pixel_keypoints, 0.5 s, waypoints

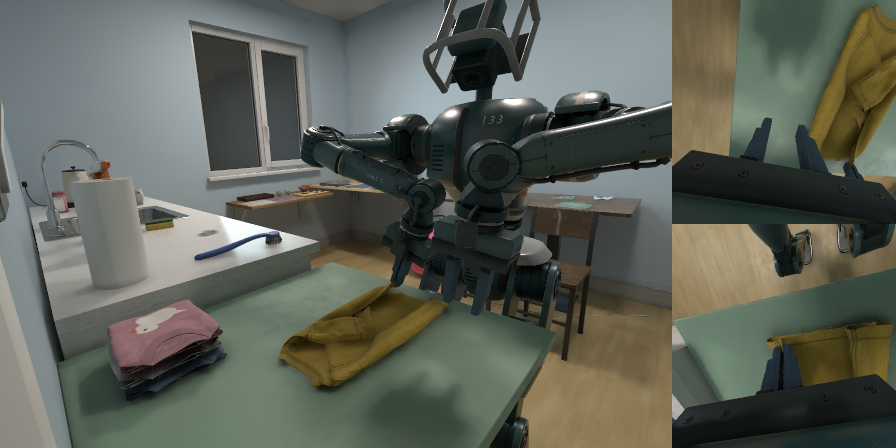R 141 125 744, -19 87 46, 67 46 -58, 2. L 196 117 502, -4 94 32, -69 -26 67, 34. Base. Camera 1182, -5 -97 -23

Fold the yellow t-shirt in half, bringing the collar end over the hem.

R591534470562586488568594495 L640502500 B500500500
